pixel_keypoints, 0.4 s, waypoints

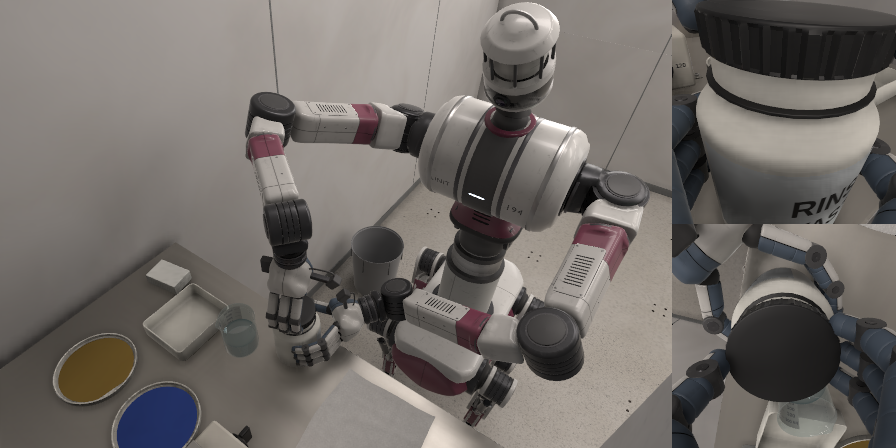R -83 170 923, -1 74 67, -26 65 -72, 77, tips 0 -48 145, 23 41 147, 0 47 147, -23 41 147. L -85 233 980, -95 29 -11, -28 -65 71, 89, tips 0 55 145, 23 -51 146, 0 -52 147, -23 -52 147. Camera 896, 0 -73 -68

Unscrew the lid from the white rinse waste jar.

R453556488465594483448642496t500537493i500478497m500479498r500479497 L512635500455636495464690506t500465497i500519499m500520499r500520500
